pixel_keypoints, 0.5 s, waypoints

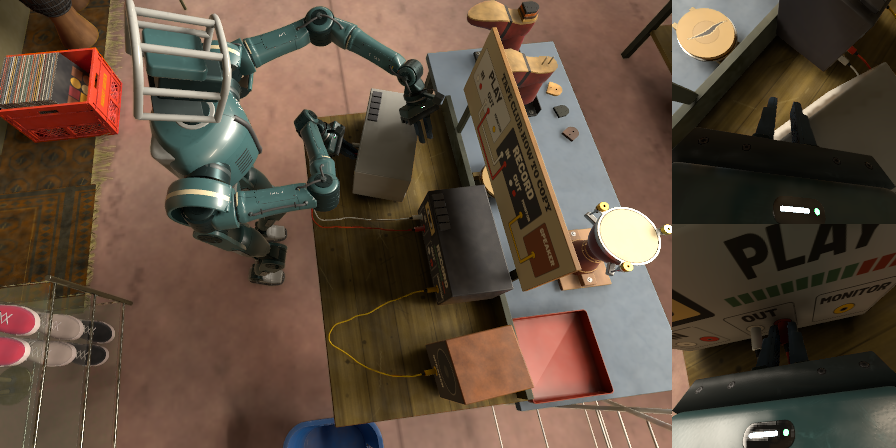R 60 -242 1323, 73 37 57, -20 92 -33, 13. L 285 -276 1224, 34 76 55, -84 51 -19, 20. Base. Camera 1215, 0 -35 -94

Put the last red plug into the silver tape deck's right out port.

R490368500517386502515402499 L579318500581376500594365501 B500500500
